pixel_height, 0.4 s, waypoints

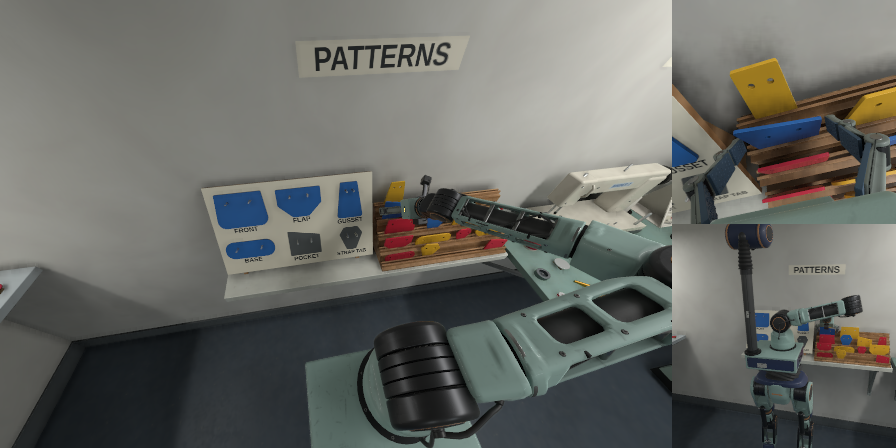R 236 581 599, -12 71 69, 99 0 17, 128. Base. Head -10 48. Camera 772, 0 74 67, 100 0 0

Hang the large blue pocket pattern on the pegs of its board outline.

R399208190500500500475 B500500500
